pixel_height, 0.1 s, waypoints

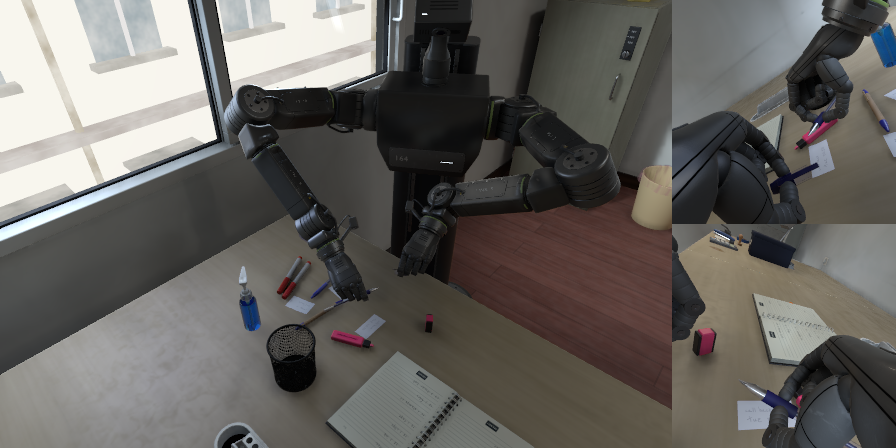R 37 714 698, 40 91 -6, 25 -18 -95, 1, tips 15 28 90, 16 46 91, 5 37 55, -8 34 49, -18 34 44. L 128 695 745, -30 93 -20, 46 33 82, 1, tips 15 -29 90, 15 -46 92, 6 -37 54, -8 -35 48, -18 -35 43. Camera 774, -2 59 81, 100 4 0

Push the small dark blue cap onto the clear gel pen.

R364295062496502494499t501503499i501497498m500500500r500501499l500500500 L399273084492495499499t501496498i501504498m500500500r500500500l500500500
